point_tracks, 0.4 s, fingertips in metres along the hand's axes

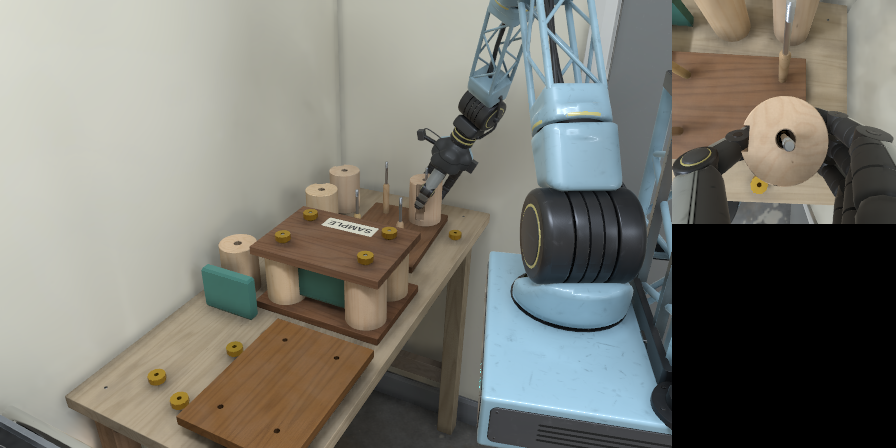R 237 -79 1552, -36 69 63, 46 -46 76, 70, tips 0 -45 175, 30 40 178, 0 48 178, -30 40 178. Base. Camera 754, -3 -88 -47
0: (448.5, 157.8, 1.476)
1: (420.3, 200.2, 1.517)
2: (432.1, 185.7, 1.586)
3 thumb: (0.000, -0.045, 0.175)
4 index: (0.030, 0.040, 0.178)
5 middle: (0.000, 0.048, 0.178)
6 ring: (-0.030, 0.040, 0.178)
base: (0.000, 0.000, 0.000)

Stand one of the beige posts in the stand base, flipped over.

0: (448.5, 157.9, 1.476)
1: (420.0, 200.6, 1.516)
2: (432.3, 185.4, 1.588)
3 thumb: (0.000, -0.048, 0.175)
4 index: (0.030, 0.042, 0.178)
5 middle: (0.000, 0.050, 0.178)
6 ring: (-0.030, 0.042, 0.178)
